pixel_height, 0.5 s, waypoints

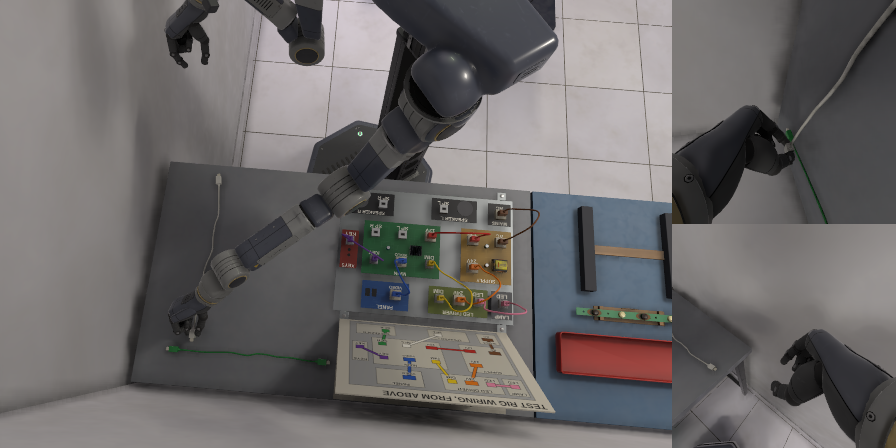R -327 970 633, 7 92 -38, -98 0 -19, 18, tips 15 24 124, 15 69 125, 6 43 74, -10 40 66, -21 39 60. L -344 1167 20, -4 71 -70, 100 0 -6, 2, tips 15 -33 125, 16 -57 126, 6 -44 71, -10 -40 63, -21 -39 57. Base. Camera 1206, 1 97 24, 100 -1 0

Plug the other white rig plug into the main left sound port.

R194066228506501500499t500500500i500499500m500500500r500500500l500500500 L183323084524487505498t501493498i501507497m500500495r500499496l500499497 B500500500
